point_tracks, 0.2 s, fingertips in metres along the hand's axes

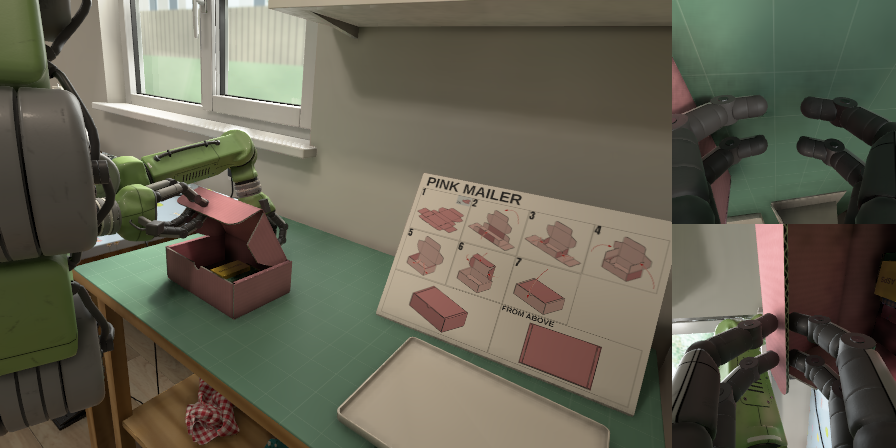R -266 -32 740, 60 -13 79, -14 95 26, 5, tips 18 -12 146, 18 9 147, -18 9 147, -18 -12 145. L -168 70 950, 22 94 26, 59 -34 73, 24, tips 19 19 131, 18 -20 131, -18 -21 131, -18 19 130. Base. Camera 417, 9 -94 -33
0: (130.6, 212.8, 0.646)
1: (195.2, 199.8, 0.737)
2: (194.6, 212.5, 0.744)
3 thumb: (0.018, -0.012, 0.146)
4 index: (0.018, 0.009, 0.147)
5 middle: (-0.018, 0.009, 0.147)
6 ring: (-0.018, -0.012, 0.145)
10: (252.5, 204.9, 0.919)
11: (272.5, 248.4, 0.966)
12: (259.6, 255.5, 0.934)
13 thumb: (0.019, 0.019, 0.131)
14 index: (0.018, -0.020, 0.131)
15 middle: (-0.018, -0.021, 0.131)
16 ring: (-0.018, 0.019, 0.130)
base: (0.000, 0.000, 0.000)

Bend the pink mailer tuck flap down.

0: (129.3, 203.5, 0.640)
1: (195.7, 187.3, 0.730)
2: (193.0, 214.8, 0.742)
3 thumb: (0.018, -0.028, 0.146)
4 index: (0.018, 0.025, 0.147)
5 middle: (-0.018, 0.025, 0.147)
6 ring: (-0.018, -0.030, 0.146)
10: (252.0, 205.0, 0.918)
11: (272.0, 248.5, 0.965)
12: (259.4, 255.4, 0.934)
13 thumb: (0.019, 0.020, 0.130)
14 index: (0.018, -0.019, 0.130)
15 middle: (-0.018, -0.023, 0.131)
